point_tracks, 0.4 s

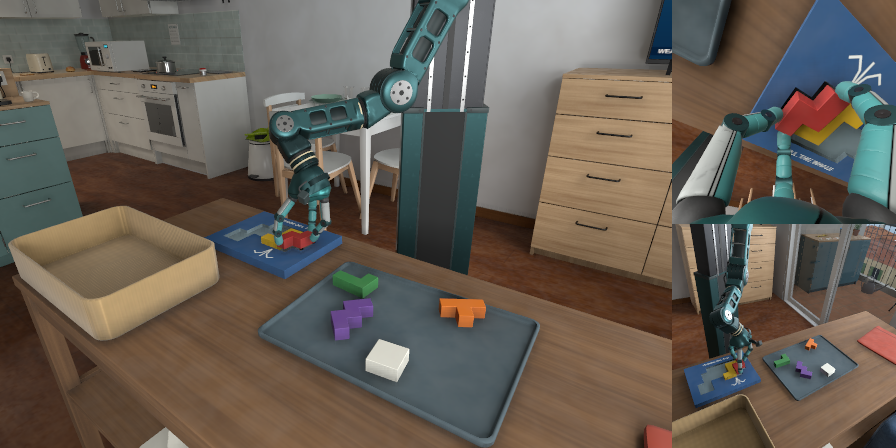R -61 24 978, -3 93 38, -82 -23 51, 57, tips 0 -10 152, 63 36 152, -24 14 153. Base. Camera 475, -2 -91 -42
0: (308.8, 183.2, 0.933)
1: (322.2, 237.4, 0.958)
2: (295.6, 229.1, 0.998)
3: (0.000, -0.010, 0.152)
4: (0.063, 0.036, 0.152)
5: (-0.024, 0.014, 0.153)
base: (0.000, 0.000, 0.000)

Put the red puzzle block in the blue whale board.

0: (306.7, 185.4, 0.928)
1: (319.7, 237.8, 0.963)
2: (298.2, 231.2, 0.995)
4: (0.046, 0.026, 0.154)
5: (-0.013, 0.007, 0.148)
